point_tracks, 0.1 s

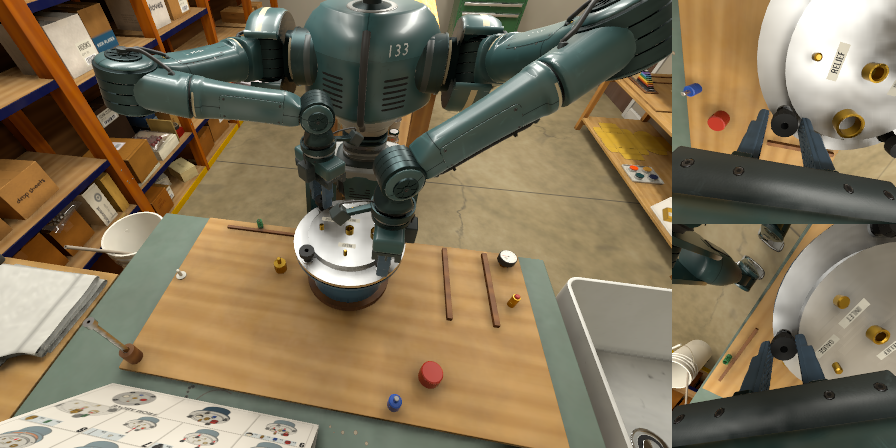R -32 -58 711, 1 67 74, 65 55 -52, 28. L 90 69 594, 1 67 74, 17 -73 66, 37. Base. Camera 676, -1 -68 -74
0: (318.0, 153.1, 0.622)
1: (314.2, 192.1, 0.723)
2: (327.6, 203.0, 0.698)
10: (389.8, 215.8, 0.505)
11: (383.1, 247.7, 0.613)
12: (381.1, 271.9, 0.575)
base: (0.000, 0.000, 0.000)

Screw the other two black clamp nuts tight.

0: (318.8, 153.1, 0.622)
1: (316.3, 191.6, 0.724)
2: (326.1, 203.0, 0.698)
10: (389.9, 215.7, 0.506)
11: (383.3, 247.4, 0.614)
12: (381.3, 271.6, 0.576)
